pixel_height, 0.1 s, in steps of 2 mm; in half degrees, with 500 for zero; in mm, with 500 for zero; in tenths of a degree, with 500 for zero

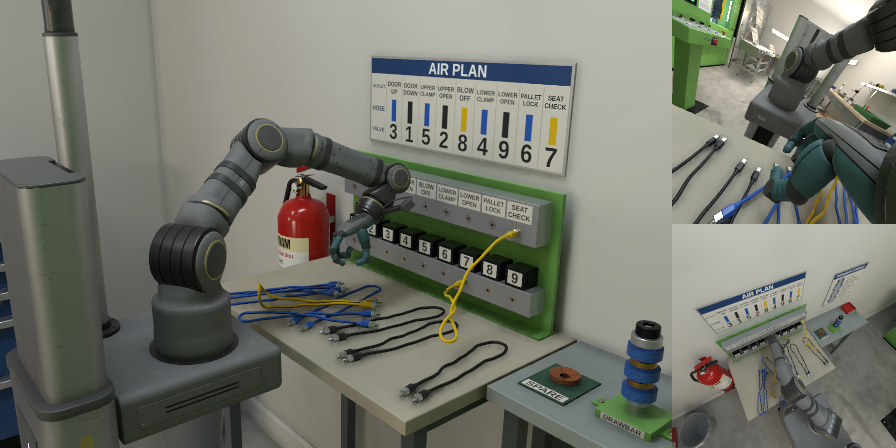R 28 449 1228, 0 93 -36, -90 -16 -41, 13, tips 15 21 90, 14 57 91, 5 36 63. Base. Camera 1426, 0 28 96, 100 0 0

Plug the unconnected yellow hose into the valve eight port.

R350266487497456502501t499500500i500499500m500501500 B500500500
